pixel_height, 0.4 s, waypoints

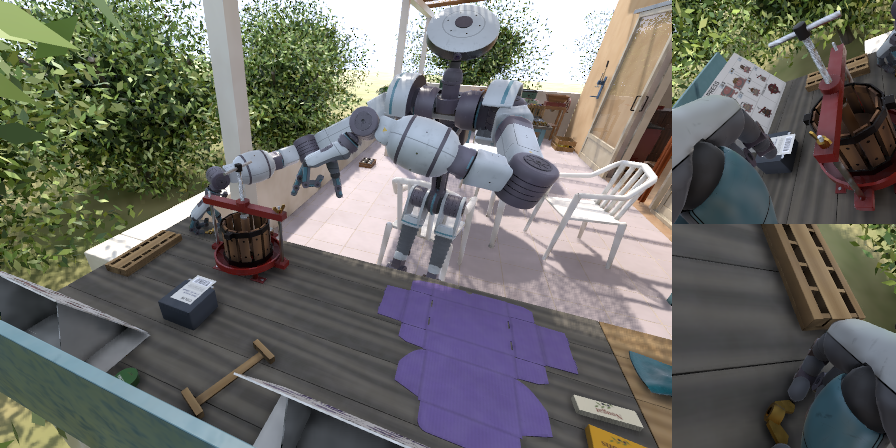R -546 737 1199, 16 98 12, -87 19 -45, 28, tips 24 24 133, 25 91 135, 9 54 93. L -45 388 883, -8 100 -1, 98 8 16, 85, tips 22 14 152, 21 -129 153, 9 -55 93. Base. Camera 743, 2 49 87, 100 -4 0

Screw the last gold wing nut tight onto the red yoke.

R209230004499500504501t501500500i500501500m500500500 L316191355500500500501t500499500i500500500m500500500 B500500500
